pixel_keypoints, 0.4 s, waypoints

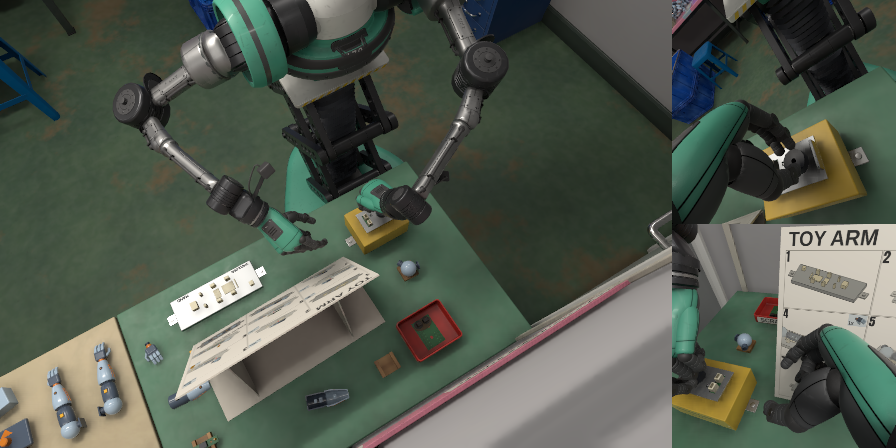R -43 16 1000, 62 0 79, 48 79 -38, 26, tips 15 18 124, 15 76 125, 6 43 74, -10 40 66, -21 39 59. L 107 -38 1068, 7 41 91, 60 71 -37, 17, tips 18 -32 123, 23 -64 125, 6 -64 125, -10 -41 61, -21 -40 54. Base. Camera 1070, -6 -40 -91

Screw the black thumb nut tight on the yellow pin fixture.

R442510500476499499485520501t500500500i500500500m500500500r500500500l500500500 L544439500555476504532475496t497512501i500494500m500494501r500500503l500500503 B500500500
